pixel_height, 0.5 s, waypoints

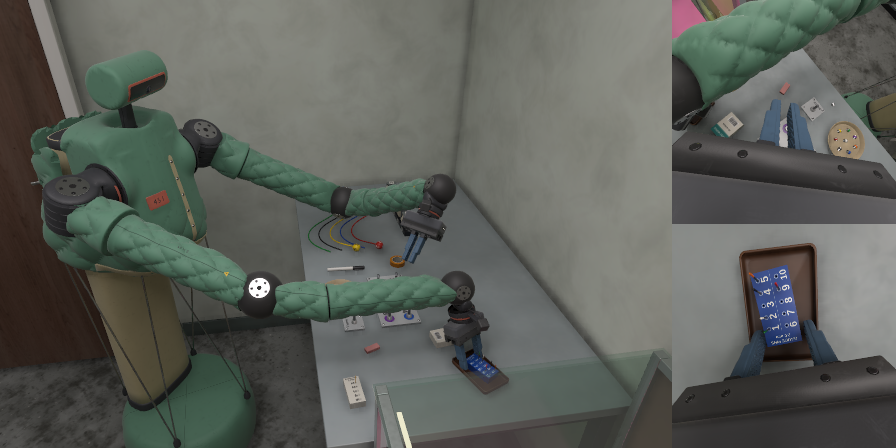R 336 968 915, 21 93 -29, -80 -1 -60, 50. L 180 745 1075, -45 71 -55, -78 0 63, 10. Camera 988, -1 51 86, 100 3 0

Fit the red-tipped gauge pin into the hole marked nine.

R470338085500500500520 L408256243500500500500
